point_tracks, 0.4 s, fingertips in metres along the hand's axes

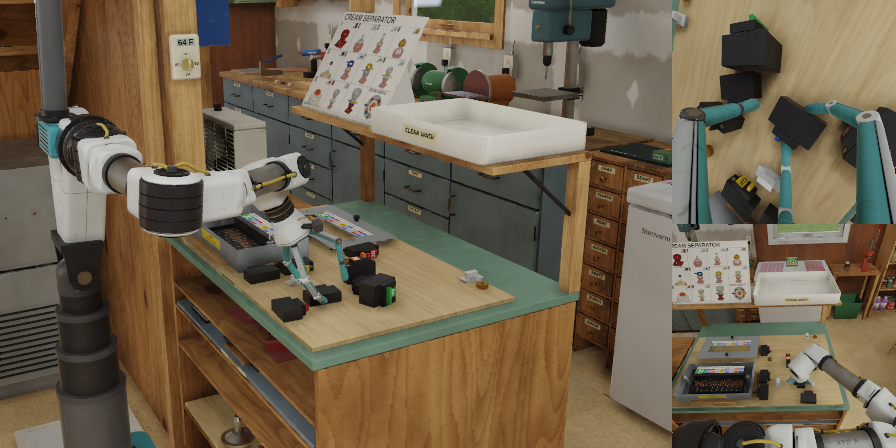R -20 140 1738, 44 79 43, -81 55 -17, 70, tips 0 -45 199, 32 22 198, -32 23 198. Base. Camera 1558, -1 -95 -30
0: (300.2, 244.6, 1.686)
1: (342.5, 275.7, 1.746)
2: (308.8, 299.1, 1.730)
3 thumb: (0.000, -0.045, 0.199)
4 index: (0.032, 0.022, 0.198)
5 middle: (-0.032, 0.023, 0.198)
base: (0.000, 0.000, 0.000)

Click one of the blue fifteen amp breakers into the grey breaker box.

0: (300.1, 238.0, 1.681)
1: (341.7, 270.0, 1.740)
2: (309.6, 292.2, 1.725)
3 thumb: (0.000, -0.040, 0.199)
4 index: (0.033, 0.020, 0.199)
5 middle: (-0.034, 0.020, 0.199)
